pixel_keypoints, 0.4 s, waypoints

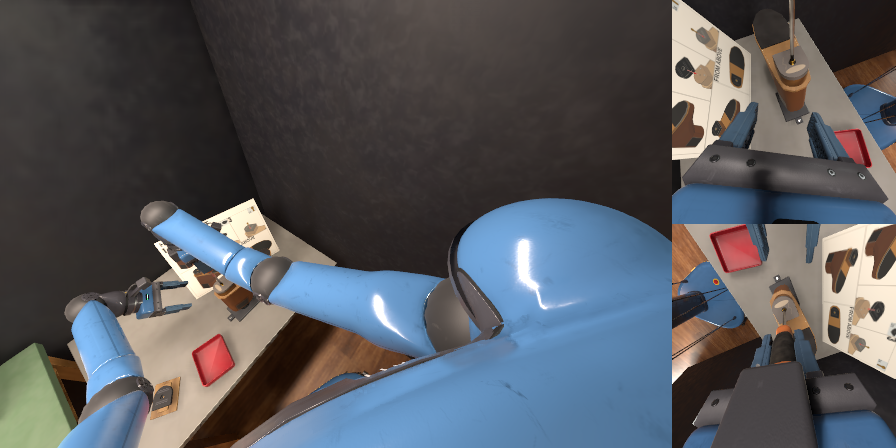R -411 126 699, 0 64 77, -63 -60 50, 30. L -513 242 759, 57 11 81, 42 81 -41, 70. Base. Camera 986, 0 -65 -76

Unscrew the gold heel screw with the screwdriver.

R350526505372558522366559485 L304614501 B500500500
